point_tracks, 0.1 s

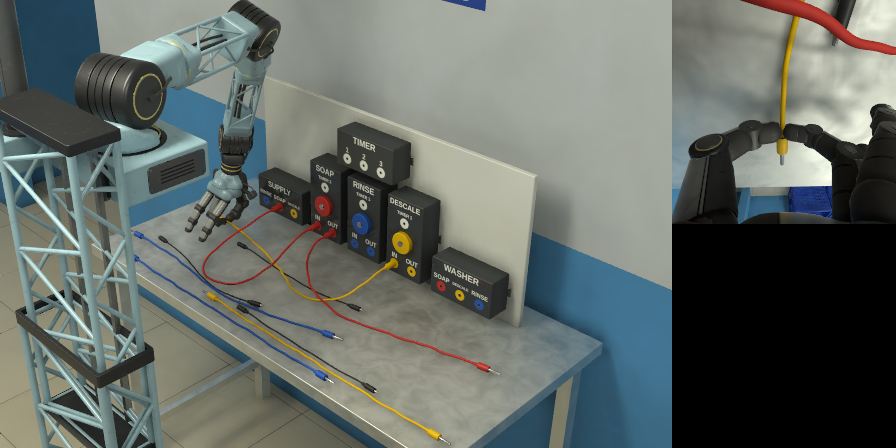R -326 -4 2838, -15 85 51, -66 30 -69, 1, tips 0 -15 157, 30 115 165, 0 9 159, -30 114 165. Camera 1382, 0 -88 -48
0: (228.2, 186.4, 2.776)
1: (226.9, 220.6, 2.845)
2: (221.7, 222.6, 2.830)
3: (0.000, -0.015, 0.157)
4: (0.030, 0.115, 0.165)
5: (0.000, 0.009, 0.159)
6: (-0.030, 0.114, 0.165)

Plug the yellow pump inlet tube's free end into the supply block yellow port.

0: (227.8, 179.5, 2.766)
1: (226.4, 214.1, 2.834)
2: (221.4, 216.1, 2.820)
3: (0.000, -0.010, 0.155)
4: (0.030, 0.107, 0.170)
5: (0.000, 0.001, 0.155)
6: (-0.030, 0.106, 0.170)
